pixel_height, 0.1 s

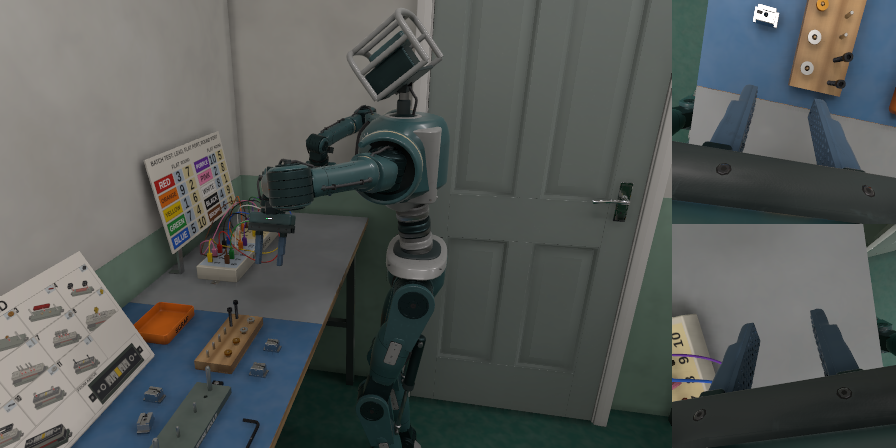R -52 525 1722, 7 93 37, 98 2 -22, 46. L -173 526 1123, -8 93 -36, -98 -1 20, 46. Base. Camera 711, 0 36 93, 100 0 0

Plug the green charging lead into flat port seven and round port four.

R322191182500499499500 L269261181499500500500 B500500500
